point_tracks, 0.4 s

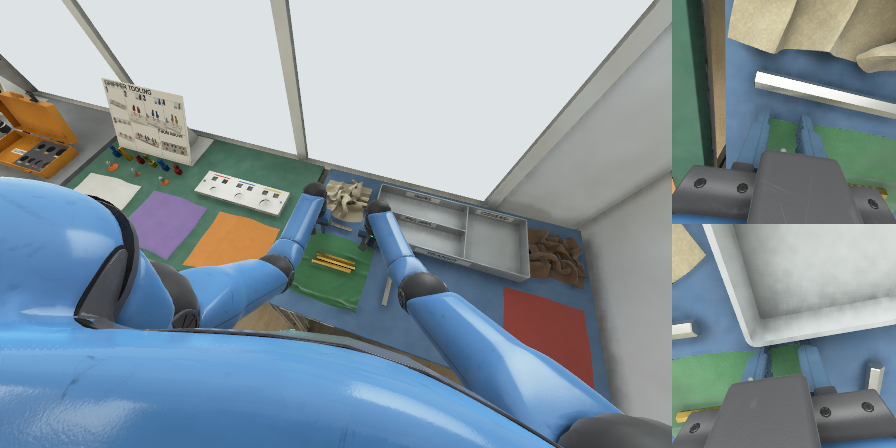R 130 76 973, 0 51 86, 95 27 -16, 32. L -67 15 1008, 0 50 86, 95 27 -16, 32. Base. Camera 896, 0 -51 -86
0: (372.8, 227.1, 0.870)
1: (362.3, 240.8, 0.978)
2: (375.4, 244.7, 0.969)
10: (316.1, 210.2, 0.904)
11: (324.3, 228.6, 1.004)
12: (312.0, 225.0, 1.012)
base: (0.000, 0.000, 0.000)

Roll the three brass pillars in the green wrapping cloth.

0: (373.0, 227.7, 0.873)
1: (362.5, 241.3, 0.981)
2: (375.6, 245.1, 0.972)
10: (316.2, 211.0, 0.909)
11: (324.3, 229.3, 1.008)
12: (312.1, 225.7, 1.016)
